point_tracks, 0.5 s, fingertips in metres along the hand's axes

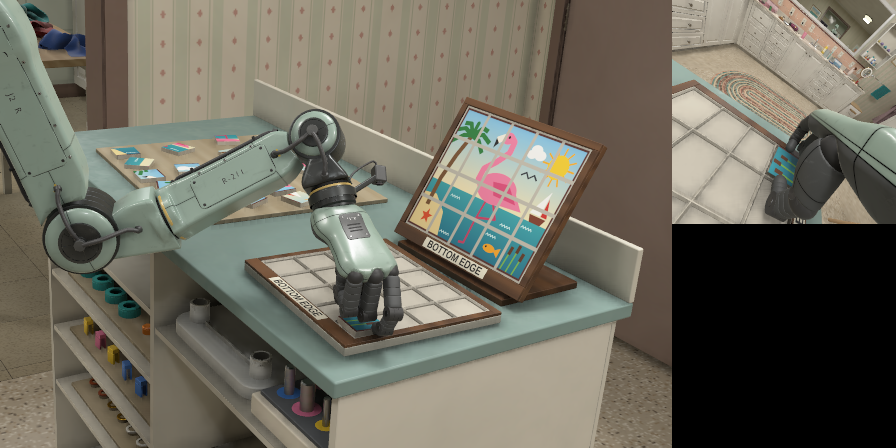R 37 138 1338, -6 94 35, 48 33 -81, 26, tips 23 25 129, 23 88 131, 8 54 76, -14 52 68. Base. Camera 611, 7 -94 -35
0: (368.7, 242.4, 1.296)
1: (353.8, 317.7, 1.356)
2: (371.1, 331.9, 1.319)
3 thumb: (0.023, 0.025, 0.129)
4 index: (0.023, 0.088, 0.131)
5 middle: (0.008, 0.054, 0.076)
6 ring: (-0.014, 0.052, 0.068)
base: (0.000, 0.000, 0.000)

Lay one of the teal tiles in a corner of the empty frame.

0: (368.8, 243.2, 1.296)
1: (353.1, 317.8, 1.358)
2: (371.9, 333.3, 1.317)
3 thumb: (0.022, 0.022, 0.129)
4 index: (0.023, 0.091, 0.131)
6 ring: (-0.014, 0.051, 0.068)
